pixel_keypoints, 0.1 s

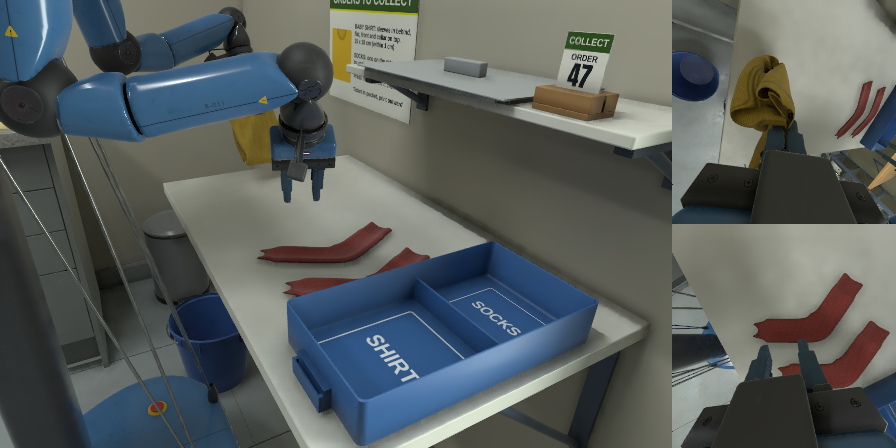R -57 -54 773, -7 63 77, 99 -6 15, 37. L -204 -290 1188, 26 96 9, 52 -6 -85, 7. Base. Camera 1257, 1 -90 -44

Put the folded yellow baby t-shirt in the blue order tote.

R466366500 L408258486422327491420331486 B500500500
